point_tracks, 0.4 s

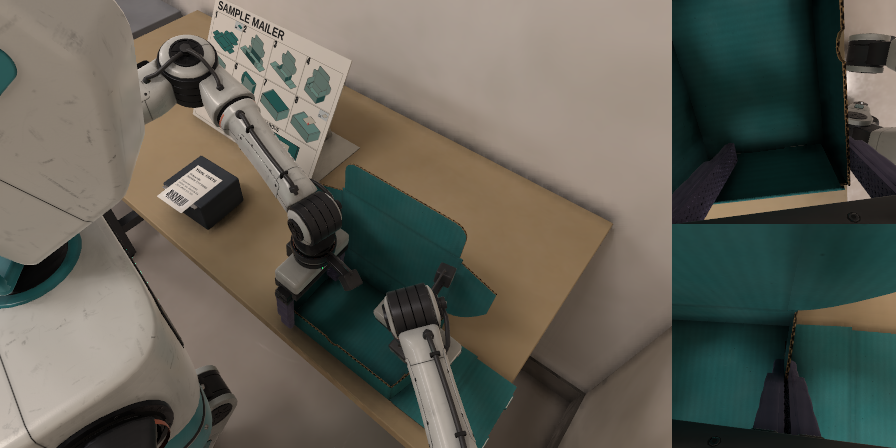R 148 221 811, 20 43 88, 71 56 -44, 2. L -46 135 862, -6 55 83, -64 62 -46, 116. Base. Camera 790, 0 -62 -78
0: (416.3, 334.1, 0.705)
1: (414.6, 344.7, 0.816)
2: (424.6, 353.3, 0.806)
10: (311.6, 264.6, 0.762)
11: (285.1, 321.5, 0.831)
12: (333.6, 271.1, 0.893)
base: (0.000, 0.000, 0.000)

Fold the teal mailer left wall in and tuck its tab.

0: (418.4, 340.2, 0.715)
1: (417.0, 350.9, 0.824)
2: (425.9, 358.6, 0.816)
10: (304.6, 260.7, 0.776)
11: (278.2, 316.7, 0.844)
12: (325.3, 266.8, 0.908)
